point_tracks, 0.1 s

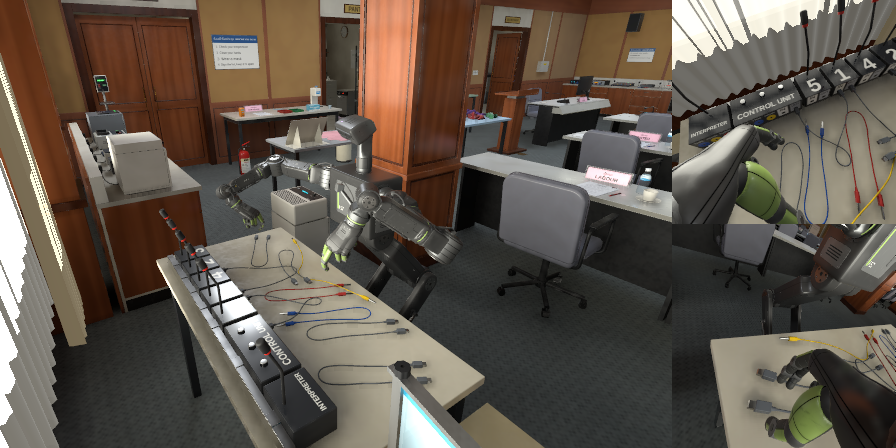R -397 12 1886, 5 83 56, 98 7 -20, 44, tips 15 17 125, 24 76 125, 6 77 125, -10 41 65, -22 39 60. L 12 93 1185, 7 61 79, 76 -54 35, 96, tips 15 12 123, 23 -106 124, 6 -106 125, -10 -40 66, -21 -39 60. Base. Camera 1642, 0 -91 -40
0: (248.9, 204.5, 1.818)
1: (247.0, 225.1, 1.892)
2: (259.4, 226.1, 1.879)
3: (0.015, 0.017, 0.125)
4: (0.024, 0.076, 0.125)
5: (0.006, 0.077, 0.125)
6: (-0.010, 0.041, 0.065)
7: (-0.022, 0.039, 0.060)
10: (336.1, 230.2, 1.090)
11: (353.1, 242.8, 1.205)
12: (324.1, 264.5, 1.165)
13: (0.015, 0.012, 0.123)
14: (0.023, -0.106, 0.124)
15: (0.006, -0.106, 0.125)
16: (-0.010, -0.040, 0.066)
17: (-0.021, -0.039, 0.060)
base: (0.000, 0.000, 0.000)

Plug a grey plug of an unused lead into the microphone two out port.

0: (249.5, 207.8, 1.824)
1: (247.5, 228.2, 1.898)
2: (259.9, 229.3, 1.885)
3: (0.015, 0.017, 0.124)
5: (0.007, 0.078, 0.125)
6: (-0.010, 0.041, 0.066)
7: (-0.021, 0.039, 0.059)
10: (336.0, 230.1, 1.090)
11: (353.0, 242.7, 1.205)
12: (324.1, 264.4, 1.165)
15: (0.005, -0.106, 0.125)
